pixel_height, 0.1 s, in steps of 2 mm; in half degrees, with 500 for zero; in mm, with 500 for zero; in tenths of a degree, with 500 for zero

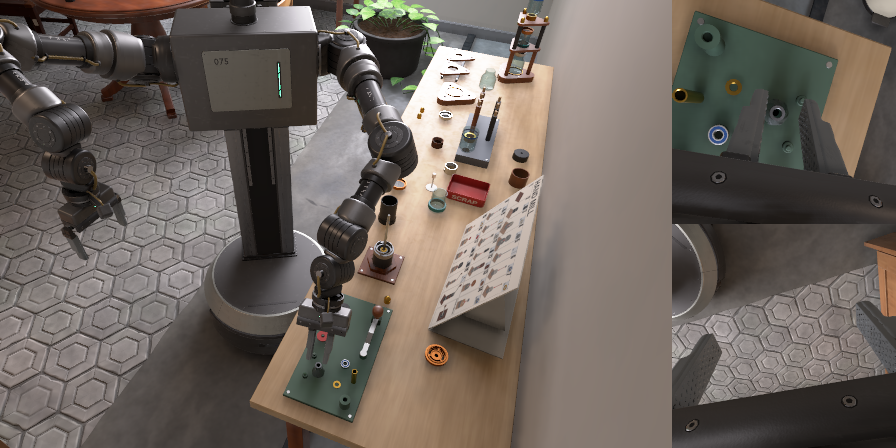R -512 802 748, 0 100 0, -44 0 -90, 110. L -11 956 542, -13 87 -48, -96 0 27, 27. Base. Camera 1764, 2 70 71, 100 -3 0

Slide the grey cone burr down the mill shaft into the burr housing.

R102236481 L317355403500499500500 B500500500
